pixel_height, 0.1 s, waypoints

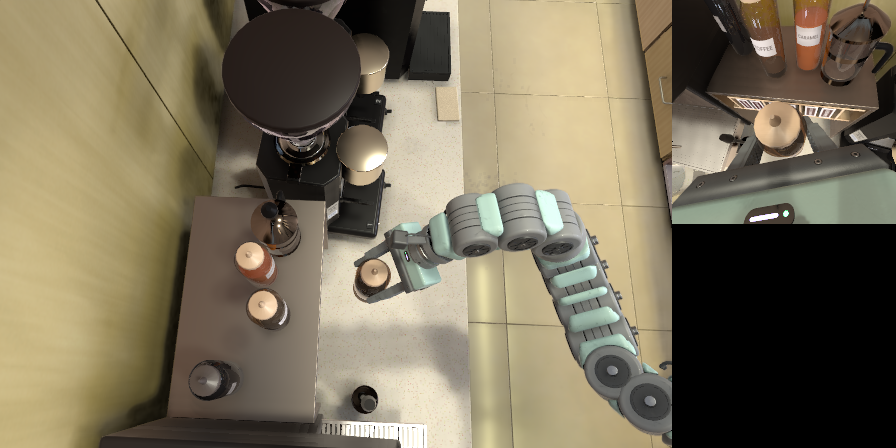R 62 919 158, -58 79 -20, -32 1 95, 61. Base. Camera 1398, 0 96 28, 100 0 0

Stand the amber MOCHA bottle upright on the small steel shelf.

R359269501501507500492 B500500500
